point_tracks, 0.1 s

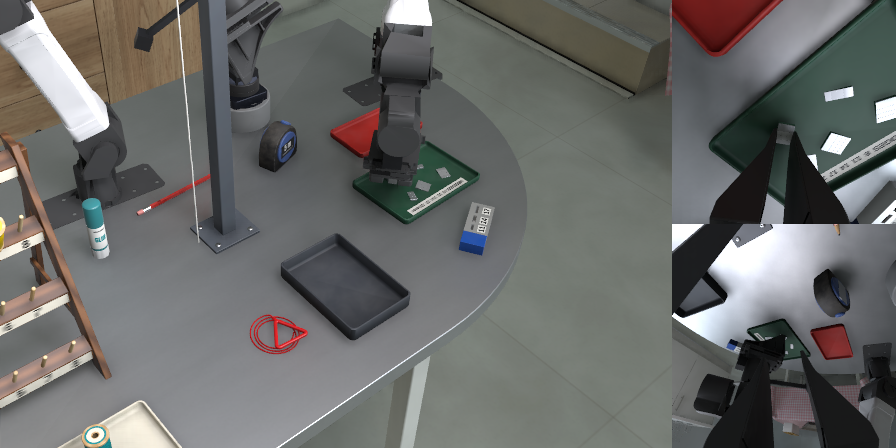R -137 -216 1207, 44 68 59, -41 -44 80, 30. L 93 -80 1360, -3 73 68, 99 13 -9, 14. Camera 866, 4 -74 -67
0: (194.8, 2.3, 1.136)
1: (245.1, 77.3, 1.187)
2: (234.1, 67.0, 1.227)
10: (399.0, 112.3, 1.279)
11: (403.1, 174.8, 1.359)
12: (382.3, 172.2, 1.362)

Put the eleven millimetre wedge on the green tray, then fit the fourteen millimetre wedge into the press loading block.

0: (194.7, 2.3, 1.136)
1: (245.1, 77.4, 1.187)
2: (234.0, 67.0, 1.227)
10: (398.4, 112.6, 1.277)
11: (401.4, 177.3, 1.352)
12: (382.9, 170.5, 1.363)
